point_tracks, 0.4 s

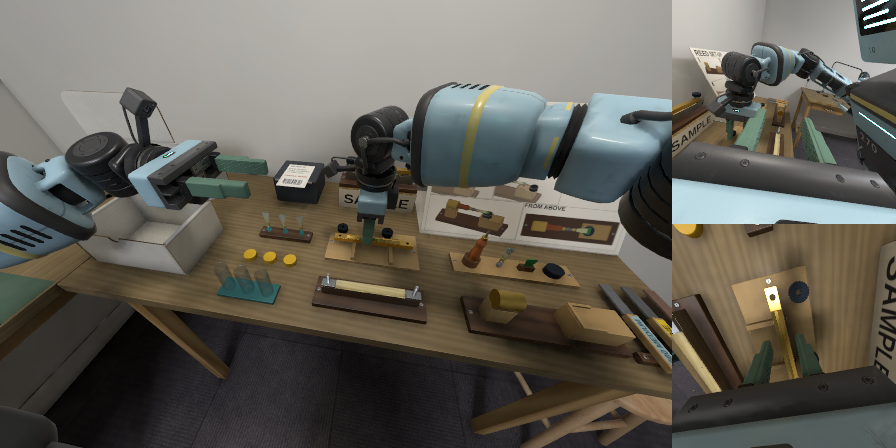R 69 17 483, 0 74 67, 17 -66 73, 33. L -116 -63 301, 99 11 -12, -16 66 -74, 50. Base. Camera 383, 0 -75 -67
0: (373.1, 182.7, 0.403)
1: (366.0, 239.5, 0.464)
2: (367.5, 222.8, 0.502)
10: (168.2, 169.5, 0.315)
11: (235.9, 190.6, 0.275)
12: (259.1, 164.4, 0.327)
base: (0.000, 0.000, 0.000)

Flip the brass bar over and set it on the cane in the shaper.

0: (372.1, 192.1, 0.416)
1: (365.2, 246.1, 0.477)
2: (366.8, 229.3, 0.515)
10: (168.2, 169.6, 0.315)
11: (235.9, 190.7, 0.275)
12: (259.1, 164.5, 0.327)
